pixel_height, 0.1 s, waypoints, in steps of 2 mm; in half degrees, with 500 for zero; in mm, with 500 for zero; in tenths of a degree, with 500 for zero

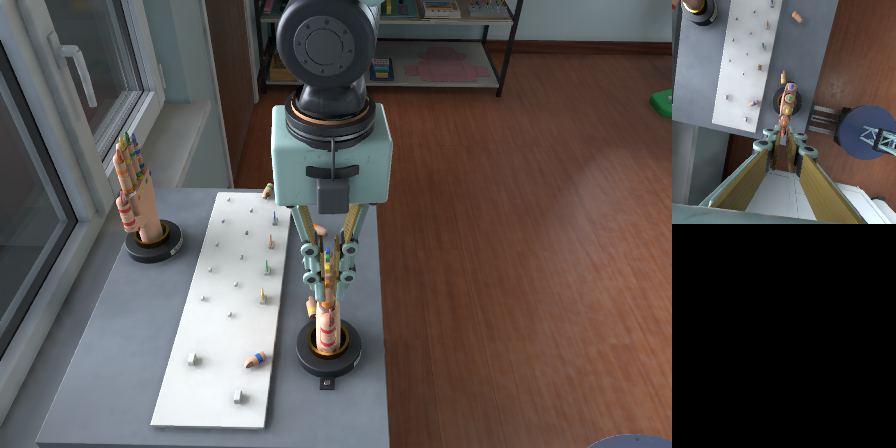R -6 527 466, -1 100 0, 100 1 7, 11. Base. Camera 1544, 0 67 74, 100 -1 0

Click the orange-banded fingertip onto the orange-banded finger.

R326231518500474499515 B500500500
